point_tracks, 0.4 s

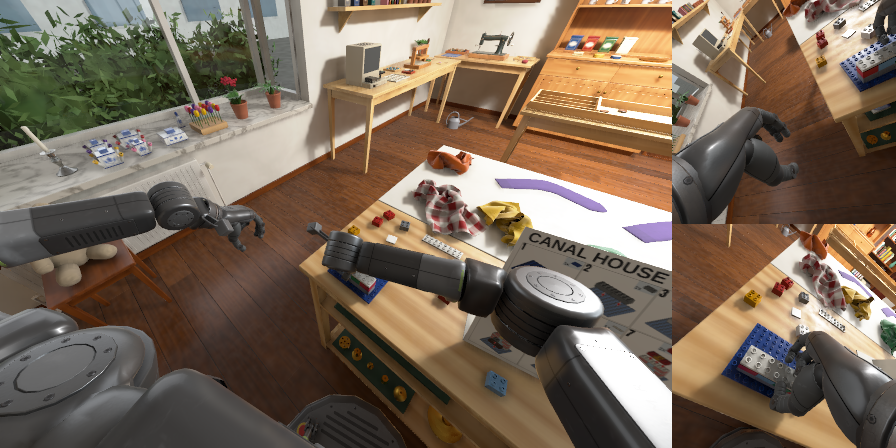R 55 132 635, -9 69 71, 68 -48 55, 19, tips 17 23 106, 17 70 107, 6 44 64, -10 42 57, -22 41 52. L -236 44 617, 2 71 71, -50 62 -61, 42, tips 15 -18 124, 24 -75 125, 7 -75 126, -10 -41 66, -21 -39 60. Base. Head 25 42. Camera 593, -2 -71 -70
0: (362.0, 242.8, 0.550)
1: (349.9, 273.7, 0.625)
2: (358.7, 265.5, 0.646)
3: (0.017, 0.023, 0.106)
4: (0.017, 0.070, 0.107)
5: (0.006, 0.044, 0.064)
6: (-0.010, 0.042, 0.057)
7: (-0.022, 0.041, 0.052)
10: (234.9, 205.9, 0.533)
11: (241.0, 246.8, 0.598)
12: (257.5, 231.9, 0.636)
13: (0.015, -0.018, 0.124)
14: (0.024, -0.075, 0.125)
15: (0.007, -0.075, 0.126)
16: (-0.010, -0.041, 0.066)
17: (-0.021, -0.039, 0.060)
base: (0.000, 0.000, 0.000)
head: (0.431, 0.733)

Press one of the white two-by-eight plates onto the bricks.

0: (362.8, 235.0, 0.529)
1: (349.1, 269.0, 0.601)
2: (360.4, 258.8, 0.628)
3: (0.016, 0.016, 0.107)
4: (0.016, 0.077, 0.107)
5: (0.006, 0.043, 0.073)
6: (-0.010, 0.041, 0.064)
7: (-0.022, 0.040, 0.058)
10: (234.8, 205.9, 0.532)
11: (241.0, 246.8, 0.598)
12: (257.5, 231.8, 0.636)
17: (-0.021, -0.039, 0.059)
